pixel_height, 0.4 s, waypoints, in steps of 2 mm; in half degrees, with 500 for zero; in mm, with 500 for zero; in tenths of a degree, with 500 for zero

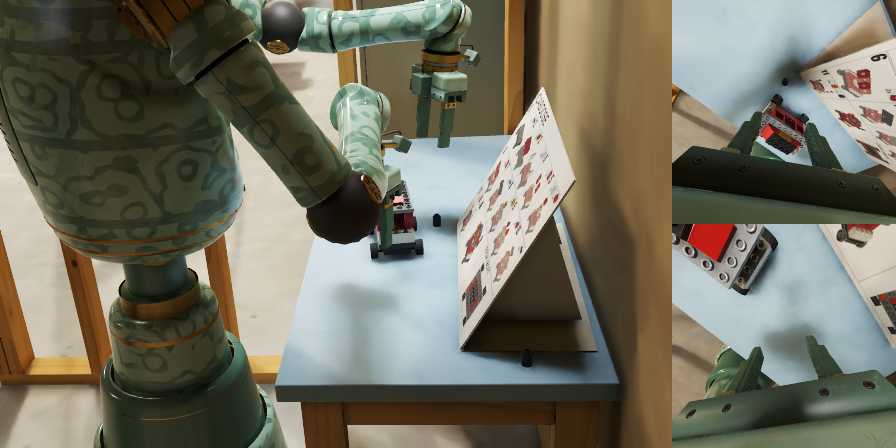R 6 603 1240, 0 100 0, 81 0 -59, 60. L 135 516 1452, -13 99 -6, 46 1 -89, 60. Base. Camera 1440, -3 42 91, 100 8 0

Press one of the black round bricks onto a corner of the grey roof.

R367234418 L435137460501505498500 B500500500
